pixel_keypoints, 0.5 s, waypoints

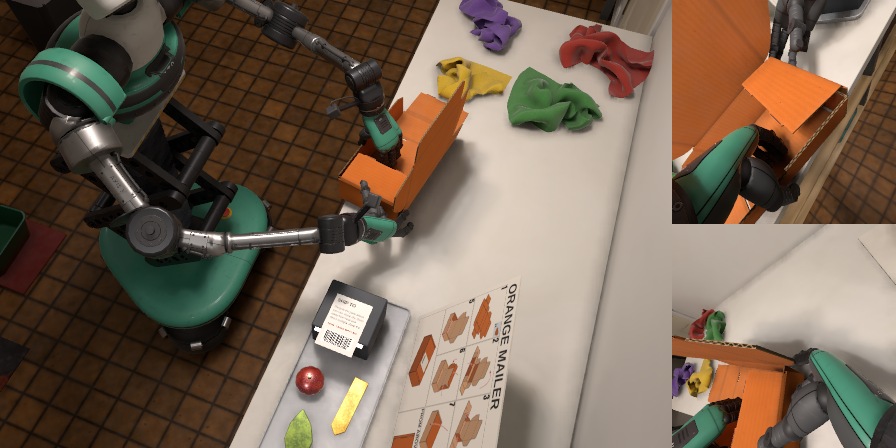R 106 -51 1443, 13 -61 78, 78 55 30, 96, tips 16 -12 123, 20 105 124, 4 132 119, -12 56 123, -18 34 83. L 84 -162 1581, -17 37 91, -66 -73 18, 44, tips 15 -19 125, 21 -81 125, 4 -76 125, -12 -71 121, -27 -73 109. Base. Camera 2073, 0 -54 -84

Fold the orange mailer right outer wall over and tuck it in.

R538507504526437509566484503t500500501i500498501m500500500r500504502l500500500 L545369512524388511539415513t500499500i501505501m500501500r500500500l500500500 B500500500
